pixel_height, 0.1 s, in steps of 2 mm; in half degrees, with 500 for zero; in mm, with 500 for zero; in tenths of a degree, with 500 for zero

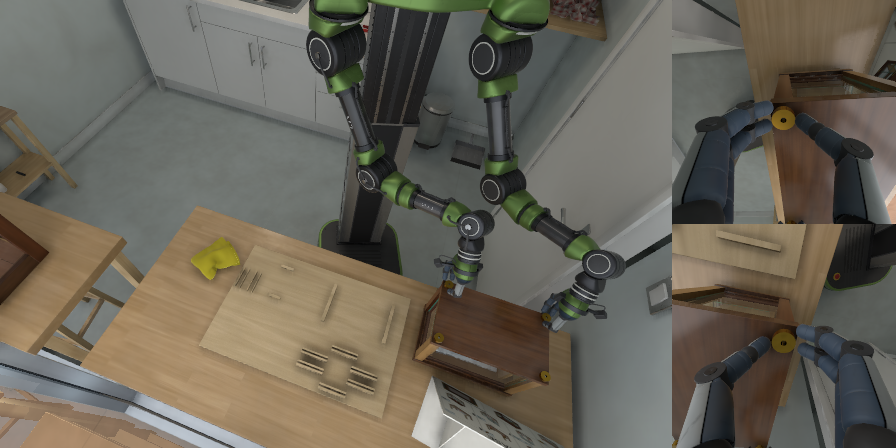R 409 970 436, -1 100 1, 6 -1 100, 28, tips 0 -23 145, 12 22 146, -12 22 146. L 684 970 337, 0 100 1, -48 1 -88, 24, tips 0 21 144, 12 -20 146, -12 -20 146. Base. Camera 2038, 5 83 55, 100 -6 0

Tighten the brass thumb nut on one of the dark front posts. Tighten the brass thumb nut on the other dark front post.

R449283534499445499493t500504500i500496500m500496500 L547316534499445500501t500504502i500503501m500504501 B500500500
